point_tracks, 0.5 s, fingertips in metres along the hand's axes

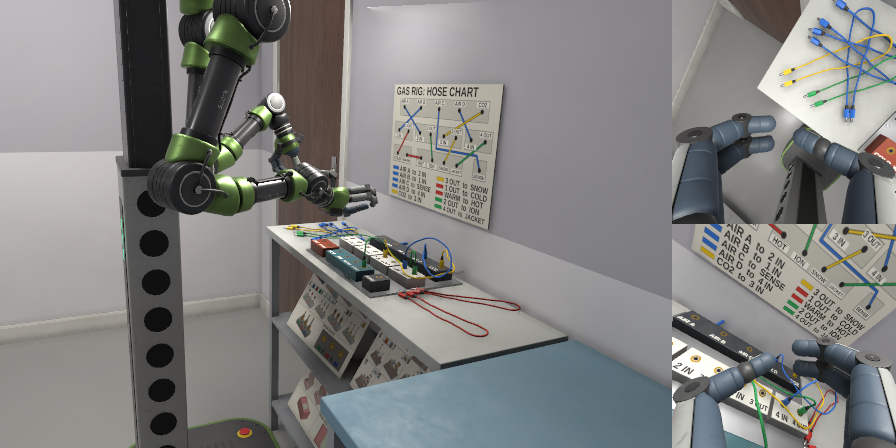R 97 -55 1423, 88 7 48, 46 -44 -77, 16, tips 0 -17 129, 12 16 131, -12 16 130. L -168 -162 1757, -8 83 56, 78 40 -48, 17, tips 0 17 129, 12 -16 131, -12 -16 131. Base. Camera 1334, 3 -97 -24
0: (331.8, 198.7, 1.365)
1: (367.0, 205.8, 1.437)
2: (373.8, 199.6, 1.409)
3 thumb: (0.000, -0.017, 0.129)
4 index: (0.012, 0.016, 0.131)
5 middle: (-0.012, 0.016, 0.130)
10: (286.0, 142.4, 1.690)
11: (289.1, 176.8, 1.748)
12: (281.1, 172.9, 1.766)
13 thumb: (0.000, 0.017, 0.129)
14 index: (0.012, -0.016, 0.131)
15 middle: (-0.012, -0.016, 0.131)
base: (0.000, 0.000, 0.000)

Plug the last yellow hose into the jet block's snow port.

0: (332.6, 207.0, 1.368)
1: (359.9, 206.6, 1.463)
2: (364.8, 195.9, 1.444)
3 thumb: (0.000, -0.018, 0.129)
4 index: (0.012, 0.016, 0.130)
13 thumb: (0.000, 0.018, 0.130)
14 index: (0.012, -0.017, 0.131)
